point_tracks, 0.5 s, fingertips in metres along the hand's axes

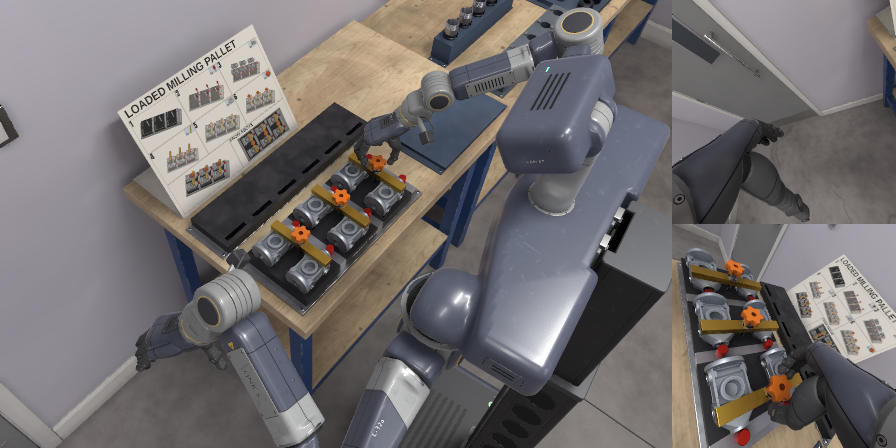R 102 -153 1490, -2 58 81, -100 1 -3, 44, tips 15 18 124, 24 76 125, 6 76 126, -10 41 64, -22 39 58. L -241 216 1000, 4 69 72, 97 15 -20, 96, tips 15 12 123, 21 -106 124, 4 -106 125, -13 -107 122, -28 -104 102. Base. Camera 1215, 3 -59 -81
0: (381.1, 124.1, 1.392)
1: (390.2, 159.5, 1.491)
2: (363.9, 159.6, 1.489)
3 thumb: (0.015, 0.018, 0.124)
4 index: (0.024, 0.076, 0.125)
5 middle: (0.006, 0.076, 0.126)
6 ring: (-0.010, 0.041, 0.064)
7 little: (-0.022, 0.039, 0.058)
10: (168.5, 313.0, 0.913)
11: (219.4, 363.0, 0.989)
12: (153.5, 349.3, 1.012)
13 thumb: (0.015, 0.012, 0.123)
14 index: (0.021, -0.106, 0.124)
15 middle: (0.004, -0.106, 0.125)
16 ring: (-0.013, -0.107, 0.122)
17 little: (-0.028, -0.104, 0.102)
base: (0.000, 0.000, 0.000)

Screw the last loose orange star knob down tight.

0: (381.6, 124.5, 1.392)
1: (386.2, 153.6, 1.502)
2: (367.6, 166.4, 1.476)
3 thumb: (0.015, 0.017, 0.124)
6 ring: (-0.010, 0.041, 0.065)
7 little: (-0.021, 0.039, 0.059)
10: (168.8, 312.8, 0.913)
11: (219.7, 362.9, 0.989)
12: (153.8, 349.2, 1.012)
